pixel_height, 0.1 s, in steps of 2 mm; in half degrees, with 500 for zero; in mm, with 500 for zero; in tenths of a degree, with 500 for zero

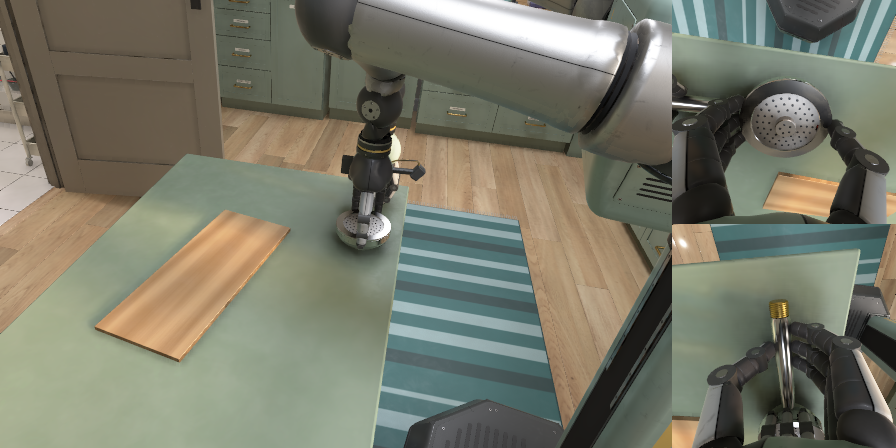R 116 544 925, 1 100 0, 98 -1 -19, 15, tips 0 -18 144, 23 15 146, 0 15 146, -23 15 146. L 87 520 773, -1 100 -1, -14 -1 -99, 99, tips 0 61 145, 23 -51 146, 0 -56 147, -23 -52 146. Base. Camera 1364, 3 56 83, 100 -6 0

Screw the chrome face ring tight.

R372192410500500500485t500526487i500483493m500484494r500485494 L364221422499556499485t500463498i500521499m500519500r500522499 B500500500
